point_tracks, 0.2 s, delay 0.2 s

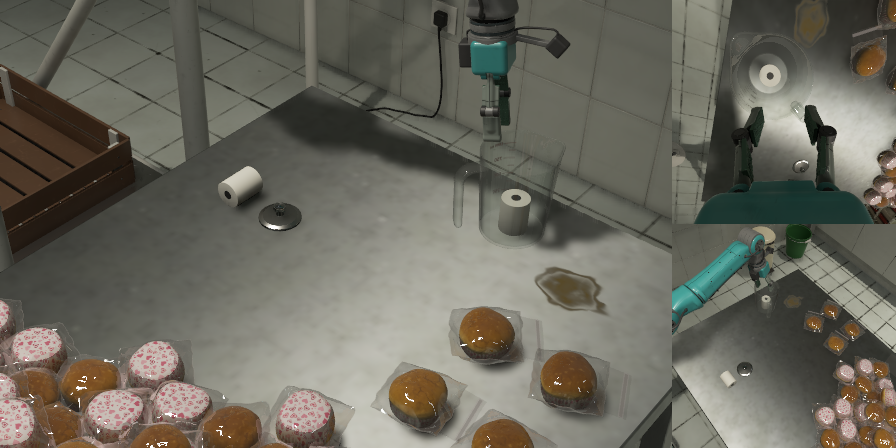R 234 -144 1617, 10 90 43, -33 44 -84, 53. Camera 1093, 0 -78 -63
0: (492.3, 43.7, 1.565)
1: (500.9, 114.5, 1.648)
2: (490.6, 132.9, 1.586)

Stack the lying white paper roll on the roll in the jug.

0: (468.0, 43.2, 1.587)
1: (456.8, 115.0, 1.675)
2: (456.0, 132.8, 1.590)
